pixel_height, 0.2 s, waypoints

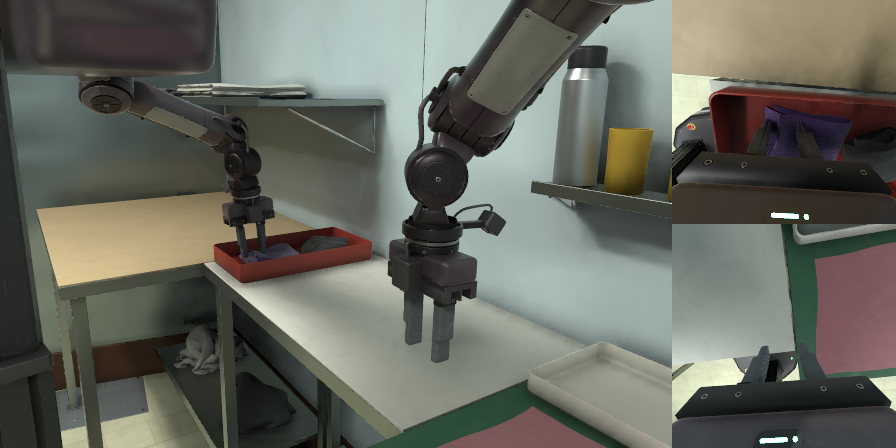R 112 295 597, -1 100 0, 48 0 -88, 42. L -197 357 1208, 7 100 4, 85 -8 52, 35. Base. Camera 388, 0 24 97, 100 0 0

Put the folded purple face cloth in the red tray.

R426341093501500500500 L251249032499500502490 B500500500
